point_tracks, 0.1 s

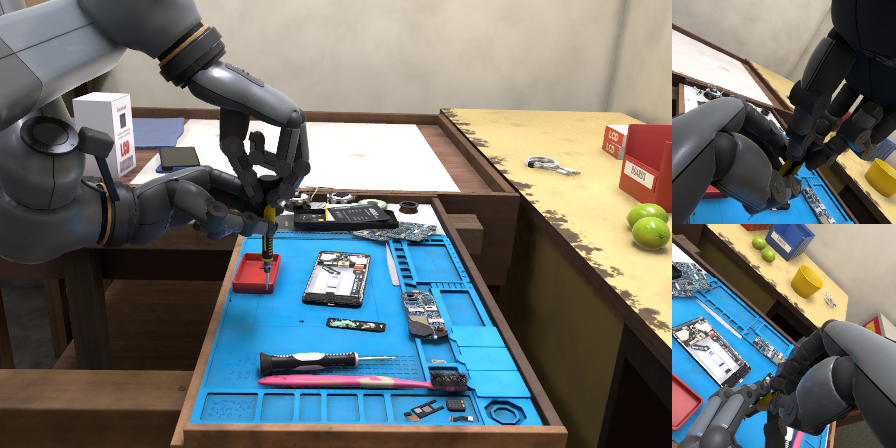R -72 -36 646, 1 93 36, 99 -5 10, 2, tips 17 37 123, 24 57 125, 6 54 125, -13 41 58. L -76 -6 659, 94 34 8, -9 46 -88, 10, tips 17 -32 123, 25 -60 125, 6 -58 125, -14 -42 57. Camera 353, 3 -93 -36
0: (259.4, 69.1, 0.603)
1: (254.5, 188.4, 0.645)
2: (276.2, 187.5, 0.647)
3: (0.017, 0.037, 0.123)
4: (0.024, 0.057, 0.125)
5: (0.006, 0.054, 0.125)
6: (-0.013, 0.041, 0.058)
10: (153.6, 178.5, 0.649)
11: (260.4, 224.4, 0.646)
12: (265.8, 211.3, 0.673)
13: (0.017, -0.032, 0.123)
14: (0.025, -0.060, 0.125)
15: (0.006, -0.058, 0.125)
16: (-0.014, -0.042, 0.057)

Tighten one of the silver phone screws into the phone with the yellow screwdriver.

0: (259.2, 68.9, 0.603)
1: (255.1, 188.1, 0.645)
2: (274.6, 187.3, 0.647)
3: (0.019, 0.052, 0.118)
4: (0.023, 0.047, 0.121)
5: (0.006, 0.045, 0.120)
6: (-0.013, 0.041, 0.057)
10: (153.7, 178.7, 0.649)
11: (260.3, 225.0, 0.645)
12: (266.2, 211.0, 0.673)
14: (0.025, -0.062, 0.125)
15: (0.006, -0.060, 0.125)
16: (-0.013, -0.042, 0.057)
